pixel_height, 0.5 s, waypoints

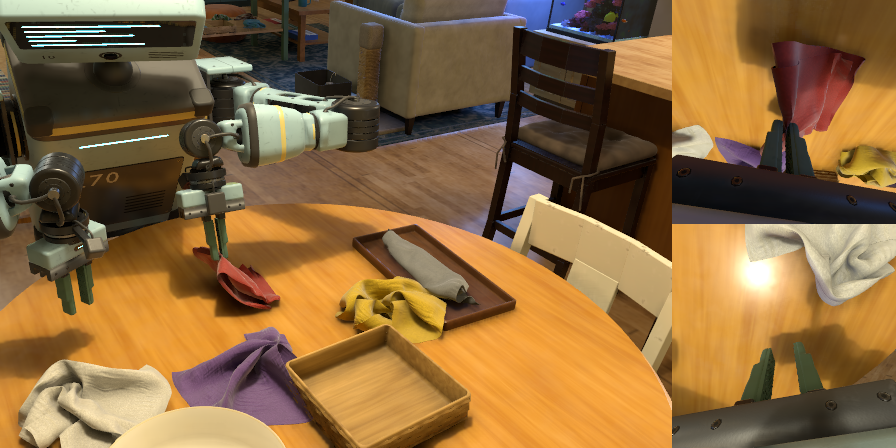R -382 622 877, 1 100 0, -50 0 -87, 24. L -184 620 1045, 17 94 -30, 90 -2 44, 6. Base. Camera 717, 2 47 88, 100 -5 0

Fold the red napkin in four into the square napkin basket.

R077300095 L241221160500498500499 B500500500
